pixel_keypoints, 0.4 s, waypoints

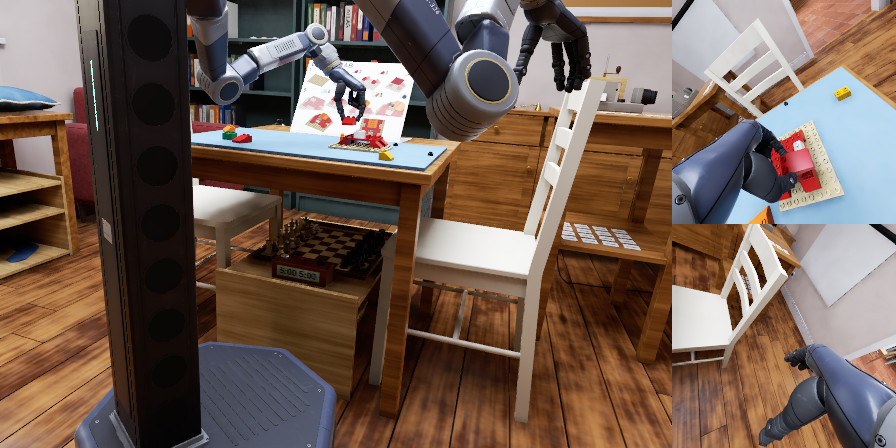R 360 -248 807, -6 95 30, 90 -8 42, 96, tips 15 -12 123, 21 106 124, 4 106 125, -13 107 122, -28 104 102. L 42 -306 1314, -2 96 28, -99 -7 16, 14, tips 15 -27 124, 15 -67 125, 7 -45 62, -10 -43 56, -22 -42 51. Base. Camera 912, 5 -95 -30

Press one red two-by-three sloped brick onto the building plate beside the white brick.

R716178500 L515278502511343501517343503t504461482i508540480m500501501r500500500l500500500 B500500500
